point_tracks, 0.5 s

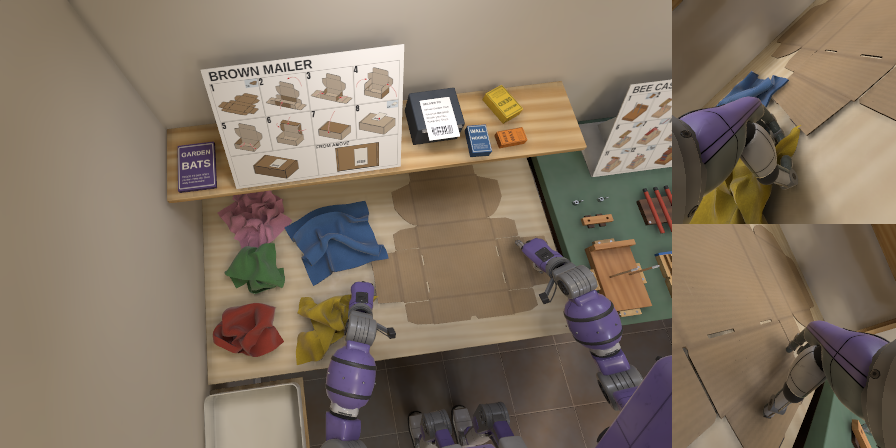R 589 98 1228, 27 14 95, -53 -80 27, 63, tips 14 -6 125, 15 100 125, 6 44 74, -10 40 66. L 86 227 1210, 1 32 95, -9 94 -32, 11, tips 16 -20 106, 20 -49 107, 6 -43 74, -10 -40 66. Base. Camera 1216, -1 -32 -95
0: (536.1, 252.4, 1.114)
1: (537.2, 266.5, 1.217)
2: (519.2, 244.2, 1.239)
3: (0.014, -0.006, 0.125)
4: (0.015, 0.100, 0.125)
5: (0.006, 0.044, 0.074)
6: (-0.010, 0.040, 0.066)
10: (366.1, 292.3, 1.097)
11: (363.2, 303.8, 1.205)
12: (363.9, 293.5, 1.215)
13: (0.016, -0.020, 0.106)
14: (0.020, -0.049, 0.107)
15: (0.006, -0.043, 0.074)
16: (-0.010, -0.040, 0.066)
base: (0.000, 0.000, 0.000)

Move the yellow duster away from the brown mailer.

0: (535.6, 253.1, 1.119)
1: (534.9, 265.1, 1.224)
2: (520.3, 246.8, 1.242)
3: (0.021, -0.001, 0.125)
4: (0.015, 0.097, 0.126)
10: (362.3, 290.5, 1.092)
11: (359.8, 300.3, 1.203)
12: (360.3, 293.6, 1.209)
13: (0.018, -0.036, 0.103)
14: (0.021, -0.040, 0.101)
15: (0.006, -0.043, 0.069)
16: (-0.010, -0.040, 0.061)
